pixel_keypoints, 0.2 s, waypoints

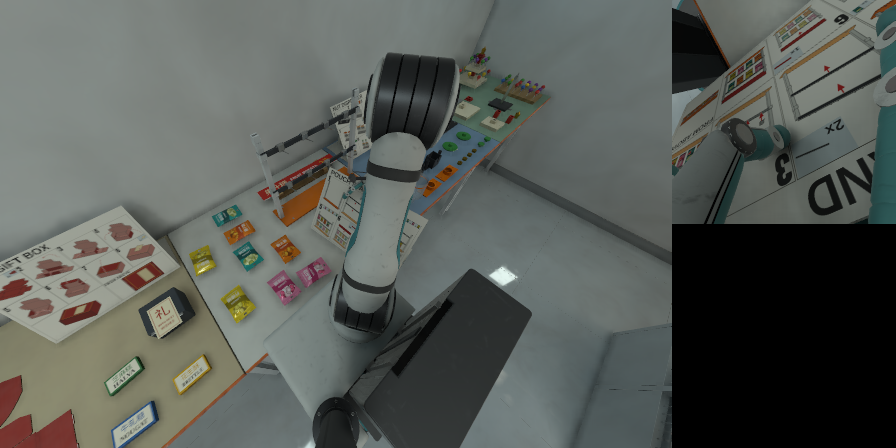R 125 -69 839, -17 73 67, 61 -45 65, 1, tips 0 -6 145, 94 -31 144, 6 7 148, -6 8 148, -94 -30 144. Base. Camera 864, 0 -57 -82

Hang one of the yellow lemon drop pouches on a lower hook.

R542430499530474495535468504t500499500i500500500m500500499r500500499l499500500
